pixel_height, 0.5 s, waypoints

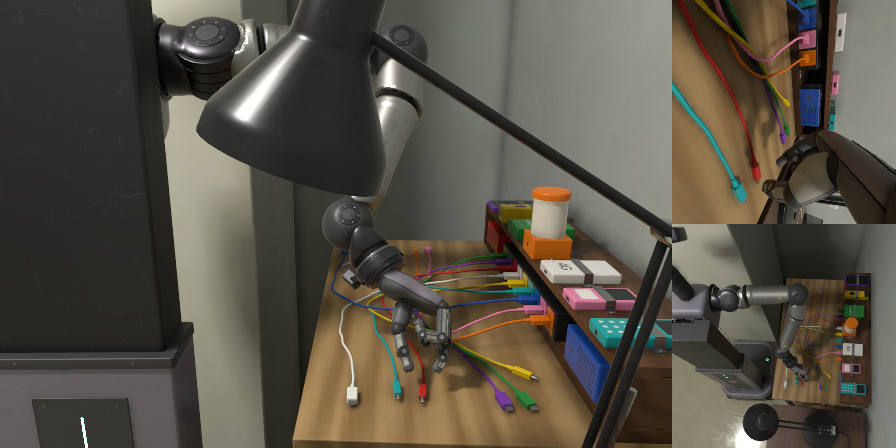R 103 353 609, -5 81 -59, 100 0 -8, 11, tips 12 22 105, 13 56 105, 5 36 62, -9 34 56. Base. Camera 392, 0 28 96, 100 1 0

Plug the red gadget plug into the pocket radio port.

R422381012501500500489t500502500i500498500m500500500r500500501 B500500500
